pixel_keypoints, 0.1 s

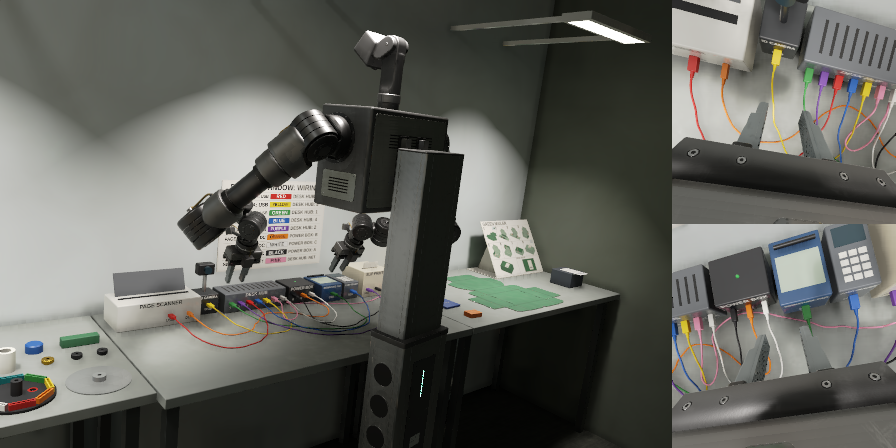R 5 162 2076, -41 73 54, 78 -2 63, 40. L -326 175 1811, -34 82 47, 78 -2 62, 40. Base. Camera 1436, 10 -98 -17

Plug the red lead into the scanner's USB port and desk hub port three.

R518528506498563506510561505 L413534503411576503395578503 B500500500
